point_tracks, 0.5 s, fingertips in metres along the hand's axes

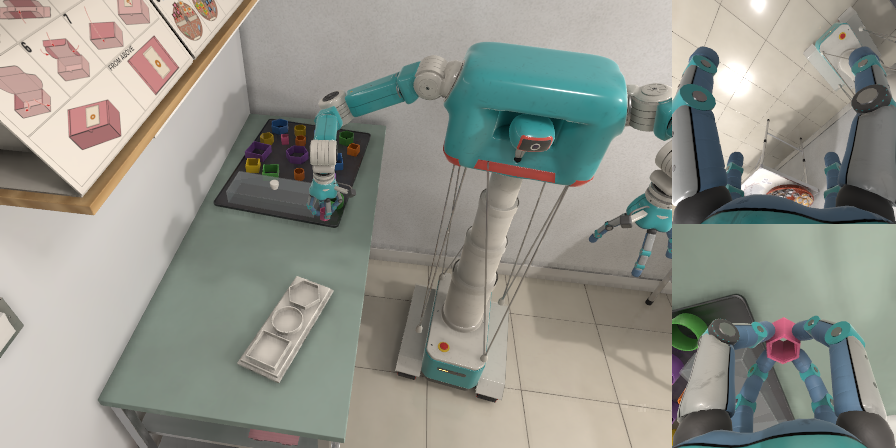R -35 -37 1414, -1 72 70, -96 20 -21, 25, tips 0 -20 122, 19 0 122, 0 18 122, -19 0 122. L 610 45 977, -1 72 70, -96 -21 20, 126, tips 0 73 123, 73 0 123, 0 -73 123, -73 0 123. Base. Camera 1929, 1 -72 -69
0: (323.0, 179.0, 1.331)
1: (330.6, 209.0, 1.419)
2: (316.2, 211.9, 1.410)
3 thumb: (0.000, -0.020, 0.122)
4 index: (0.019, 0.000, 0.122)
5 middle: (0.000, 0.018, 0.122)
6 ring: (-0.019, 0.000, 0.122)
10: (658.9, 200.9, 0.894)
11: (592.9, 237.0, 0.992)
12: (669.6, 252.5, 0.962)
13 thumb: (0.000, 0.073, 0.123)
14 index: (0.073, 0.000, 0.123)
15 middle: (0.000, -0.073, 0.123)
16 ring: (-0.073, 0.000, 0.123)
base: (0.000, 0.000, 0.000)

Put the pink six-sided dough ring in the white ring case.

0: (313.2, 209.0, 1.241)
1: (319.5, 239.5, 1.327)
2: (309.2, 241.9, 1.320)
3 thumb: (0.000, -0.013, 0.119)
4 index: (0.007, 0.000, 0.116)
5 middle: (0.000, 0.006, 0.116)
6 ring: (-0.007, 0.000, 0.116)
10: (658.9, 201.2, 0.893)
11: (592.9, 237.2, 0.992)
12: (669.6, 252.6, 0.962)
